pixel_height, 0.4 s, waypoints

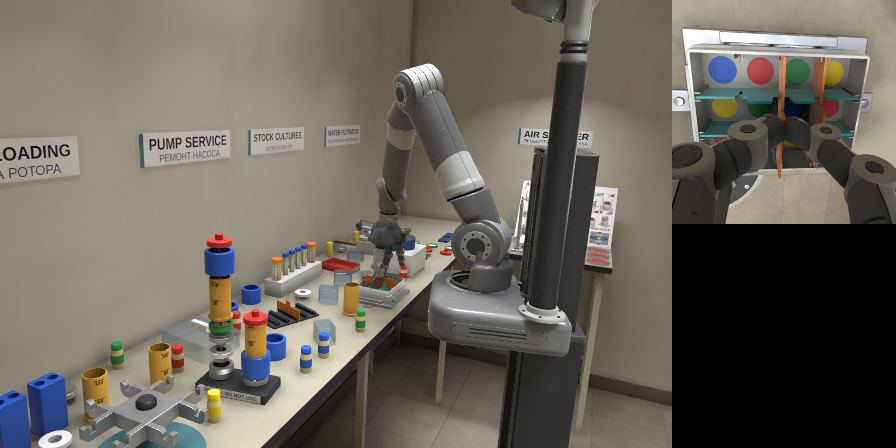R 162 510 1595, -5 99 14, 45 -10 89, 0, tips 0 -11 175, 30 100 174, 0 8 177, -30 108 170. Base. Camera 595, 1 22 98, 100 -3 0

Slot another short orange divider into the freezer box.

R380276069t500514493i500500500m500477487r500501499
